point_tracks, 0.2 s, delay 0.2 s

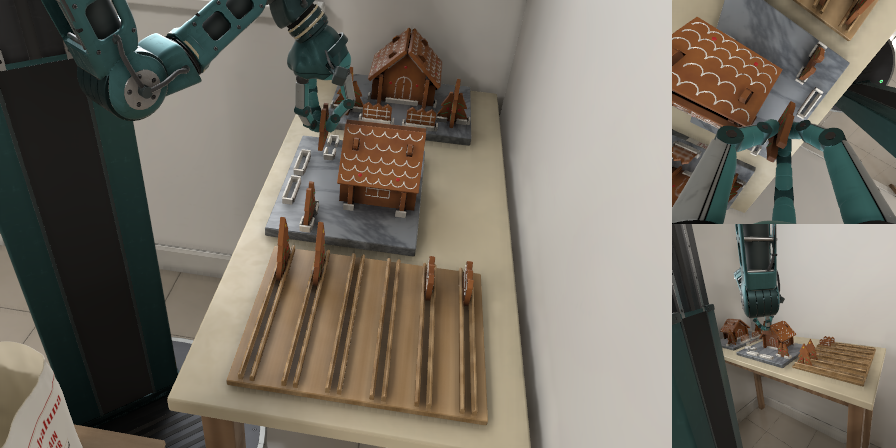R -26 -169 1029, 1 79 61, -99 -8 13, 4, tips 0 -15 153, 7 4 150, -7 4 150. Base. Camera 658, 5 -78 -62
0: (317.6, 52.5, 0.955)
1: (326.7, 122.1, 1.027)
2: (312.5, 121.2, 1.030)
3: (0.000, -0.015, 0.153)
4: (0.007, 0.004, 0.150)
5: (-0.007, 0.004, 0.150)
base: (0.000, 0.000, 0.000)

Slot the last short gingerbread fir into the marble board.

0: (325.4, 40.4, 1.057)
1: (331.4, 104.3, 1.129)
2: (320.7, 103.5, 1.132)
3: (0.000, 0.003, 0.143)
4: (-0.008, -0.005, 0.139)
5: (0.008, -0.005, 0.139)
